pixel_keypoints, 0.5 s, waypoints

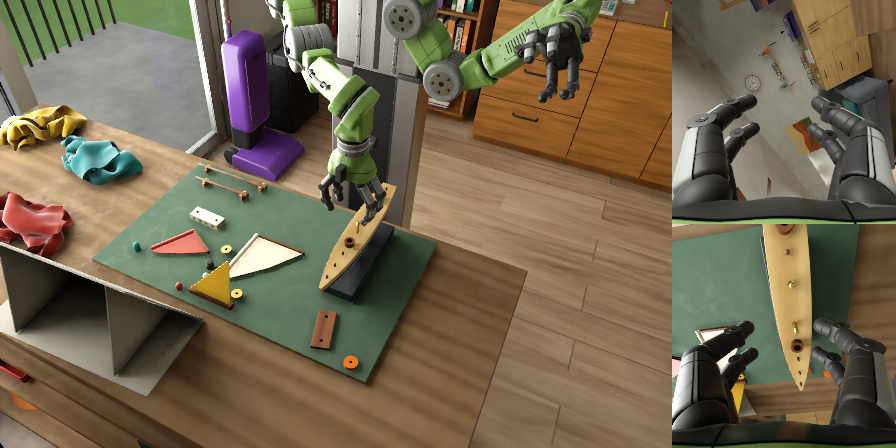R 33 -35 1135, 0 73 68, 84 37 -40, 66, tips 18 -40 146, 18 41 146, -18 41 146, -18 -41 146. L 356 -251 906, -45 67 -59, 47 74 49, 60, tips 18 38 147, 18 -38 147, -18 -38 146, -18 38 146. Base. Camera 935, 1 -72 -69

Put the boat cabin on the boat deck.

R496393504484450505510473503t500504500i500495500m500496500r500504500 L723227500716306499703247501i500501499m500499500r500500500 B500501500
